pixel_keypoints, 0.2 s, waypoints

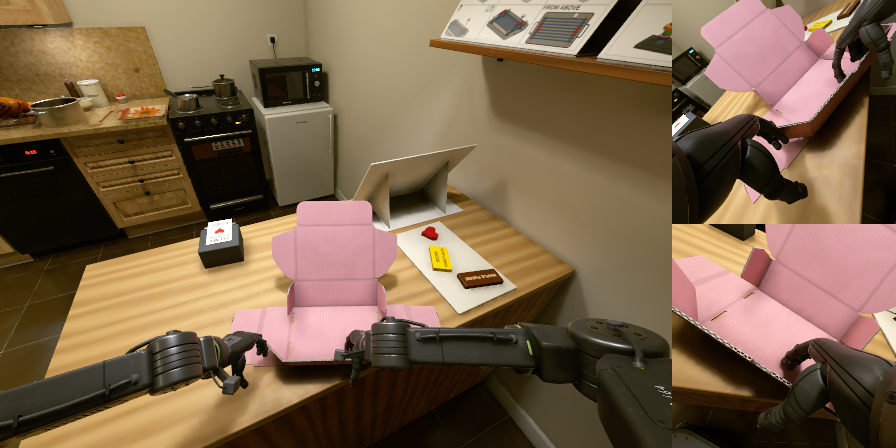R 34 311 601, -23 88 41, -5 -43 90, 66, tips 13 0 105, 20 79 105, 5 79 105, -8 34 55, -18 33 50. L -172 296 562, 14 83 53, -29 55 -78, 54, tips 13 -6 105, 20 -72 105, 5 -73 105, -8 -34 56, -18 -32 50. Base. Head -4 39. Camera 1486, 0 -78 -63

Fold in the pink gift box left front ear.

R529650510516739499513684510i500500500m499513500r500500500l500499499 L406650508423732503436675514t500500500i500499500m501499500r500500499l500500499 B500500500
